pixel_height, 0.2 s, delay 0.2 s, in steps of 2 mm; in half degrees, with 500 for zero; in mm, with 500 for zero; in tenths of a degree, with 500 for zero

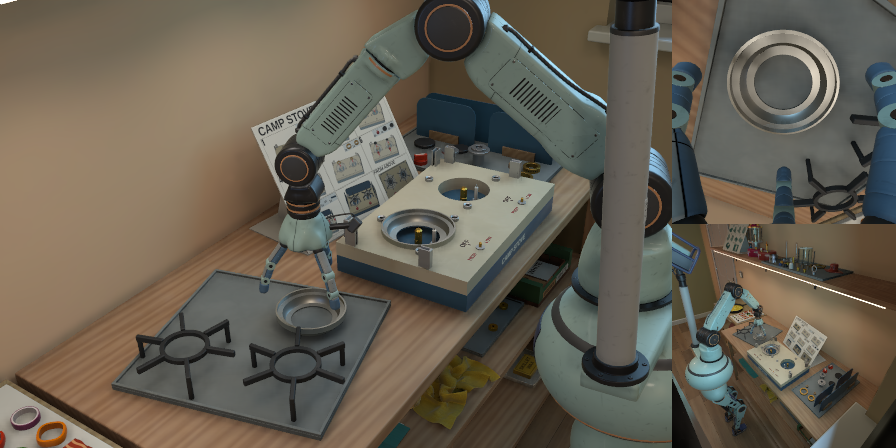R -81 800 1197, 0 100 0, -41 0 -91, 142, tips 0 -83 146, 71 41 147, -72 41 146. Base. Camera 1714, -2 49 87, 100 4 0

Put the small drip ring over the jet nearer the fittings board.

R308283455500499500500t500500500i500500500m500500500
